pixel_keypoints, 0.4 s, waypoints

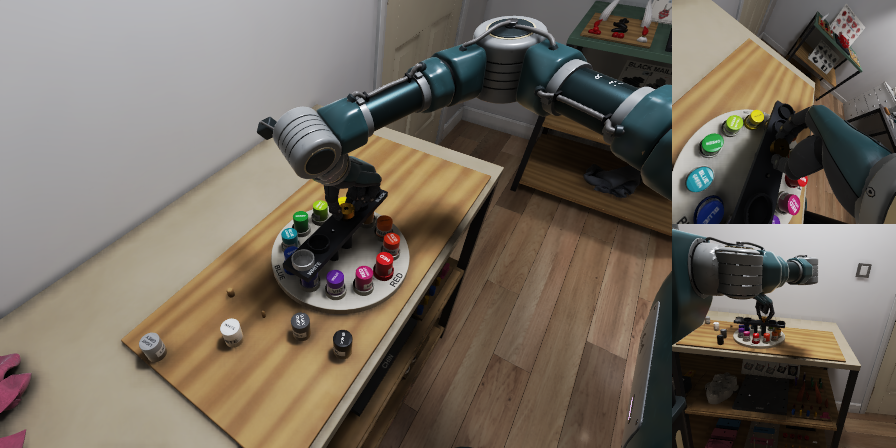R 18 -30 715, 0 71 70, 65 -53 54, 23, tips 15 27 124, 24 65 125, 6 66 125, -10 43 56, -22 42 51. Base. Camera 609, -1 -71 -71

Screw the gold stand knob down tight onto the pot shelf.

R510392497500484496517463500t500497500i500503500m501503500r500500500l501499501 B500500500
